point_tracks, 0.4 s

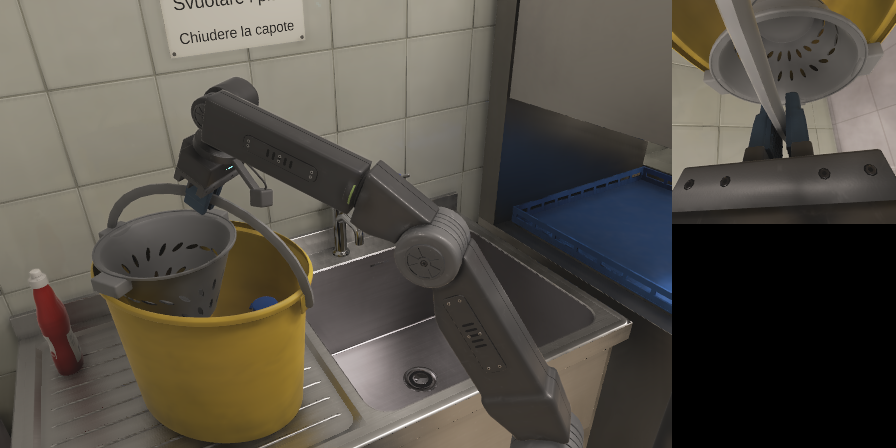R -210 -38 816, -39 68 62, -45 45 -77, 8. Camera 1038, -5 -88 -48
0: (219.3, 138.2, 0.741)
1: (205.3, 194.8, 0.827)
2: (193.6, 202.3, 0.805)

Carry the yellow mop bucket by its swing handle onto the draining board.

0: (220.0, 144.3, 0.745)
1: (210.1, 198.8, 0.836)
2: (191.9, 210.7, 0.802)
